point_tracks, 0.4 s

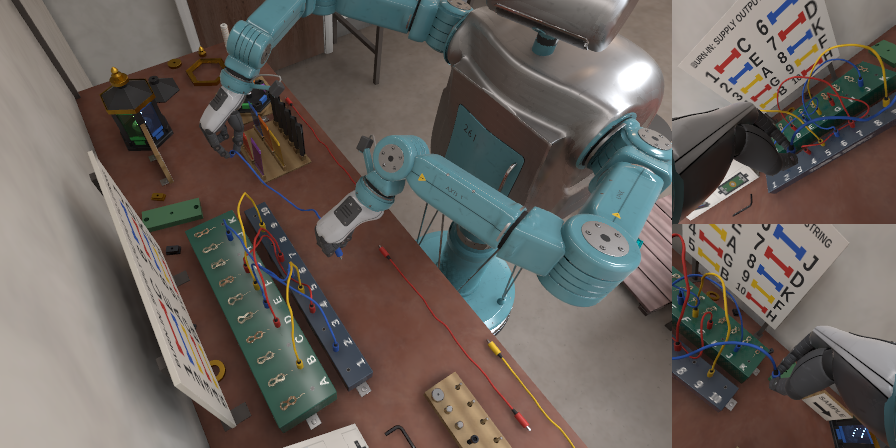R -227 -158 915, 6 61 79, -82 48 -31, 2, tips 15 34 125, 16 57 126, 7 44 65. L 1 40 780, -2 50 86, 81 -50 31, 1, tips 15 -35 124, 16 -58 126, 7 -44 66. Base. Camera 890, -2 -56 -83
0: (213.3, 102.9, 0.820)
1: (233.7, 147.4, 0.918)
2: (224.6, 151.7, 0.912)
3: (0.015, 0.034, 0.125)
4: (0.016, 0.057, 0.126)
5: (0.007, 0.044, 0.065)
10: (336.9, 210.0, 0.676)
11: (340.0, 241.7, 0.783)
12: (330.6, 247.7, 0.776)
13: (0.015, -0.035, 0.124)
14: (0.016, -0.058, 0.126)
15: (0.007, -0.044, 0.066)
base: (0.000, 0.000, 0.000)

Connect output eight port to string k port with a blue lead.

0: (186.9, 97.3, 0.828)
1: (214.4, 149.8, 0.902)
2: (205.5, 153.4, 0.897)
3: (0.016, 0.040, 0.123)
4: (0.017, 0.052, 0.124)
10: (310.9, 202.9, 0.684)
11: (306.4, 220.7, 0.800)
12: (297.3, 225.9, 0.794)
13: (0.015, -0.047, 0.120)
14: (0.018, -0.046, 0.121)
15: (0.007, -0.045, 0.063)
